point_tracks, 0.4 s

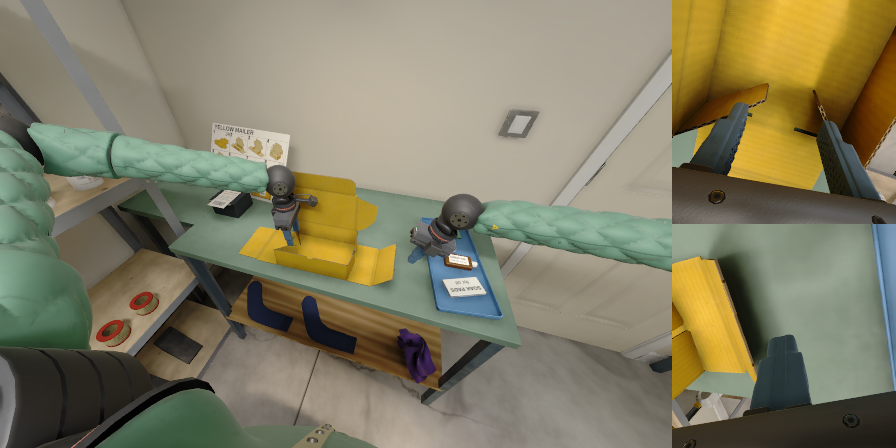R 233 105 681, -33 64 69, 91 42 4, 0. L -144 37 756, 6 74 67, -16 67 -73, 57. Base. Head 17 41. Camera 1446, 0 -75 -66
0: (437.0, 233.6, 0.598)
1: (408.6, 256.3, 0.680)
2: (414.4, 259.0, 0.681)
10: (284.9, 205.8, 0.676)
11: (288.7, 242.3, 0.728)
12: (295.6, 226.1, 0.784)
base: (0.000, 0.000, 0.000)
head: (0.299, 0.721)

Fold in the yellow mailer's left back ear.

0: (435.1, 237.1, 0.608)
1: (405.5, 258.0, 0.690)
2: (411.1, 260.9, 0.692)
10: (285.0, 208.2, 0.682)
11: (288.6, 244.3, 0.734)
12: (295.5, 227.8, 0.791)
base: (0.000, 0.000, -0.001)
